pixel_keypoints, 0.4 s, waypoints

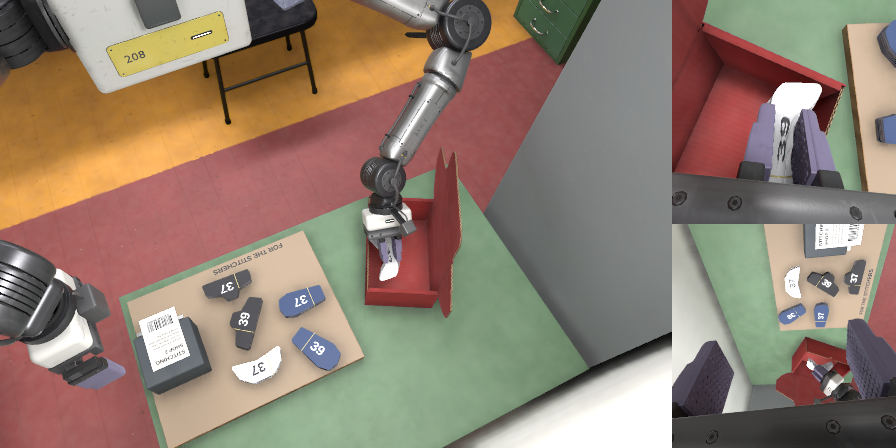R -299 142 610, 8 48 88, -49 -74 45, 94. L 117 64 1060, 13 92 36, -98 17 -9, 18. Base. Camera 1108, 0 -46 -89

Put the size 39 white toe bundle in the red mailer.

L565478554557552555571551553
